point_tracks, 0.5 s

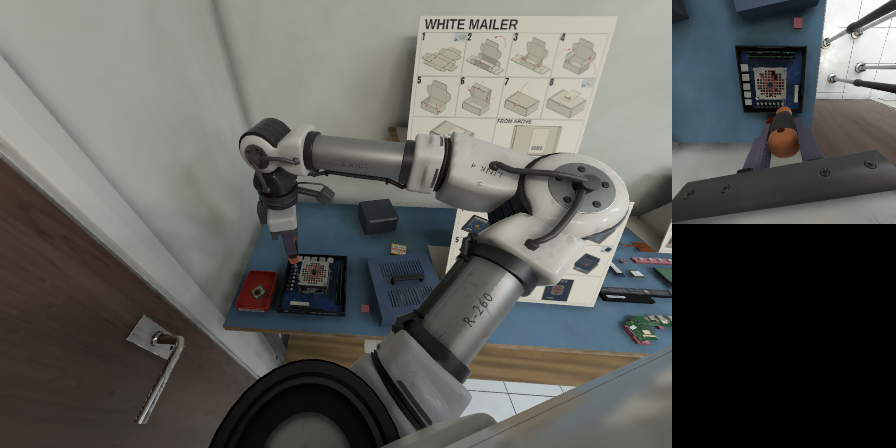R -100 40 496, 1 71 71, 18 70 -70, 31. Base. Head -16 45. Camera 620, 0 -71 -71
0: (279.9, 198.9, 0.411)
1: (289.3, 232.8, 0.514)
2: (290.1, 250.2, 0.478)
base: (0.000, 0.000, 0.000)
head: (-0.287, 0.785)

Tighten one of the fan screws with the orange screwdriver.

0: (279.3, 196.8, 0.410)
1: (281.0, 237.1, 0.500)
2: (297.7, 241.9, 0.490)
head: (-0.285, 0.785)
